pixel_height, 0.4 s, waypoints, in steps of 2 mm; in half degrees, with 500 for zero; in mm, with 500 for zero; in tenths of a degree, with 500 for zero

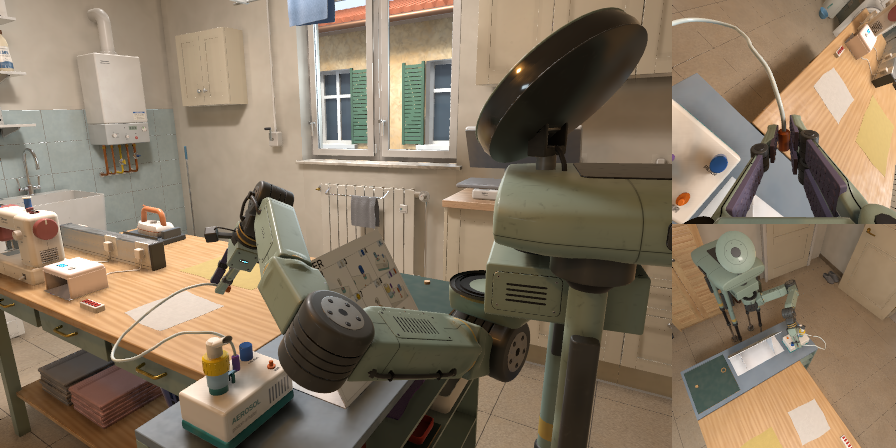R -259 347 904, -53 77 34, -11 -47 88, 14. Base. Camera 1382, -1 24 97, 100 3 0

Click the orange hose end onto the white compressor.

R234271539496535538486 B500500500
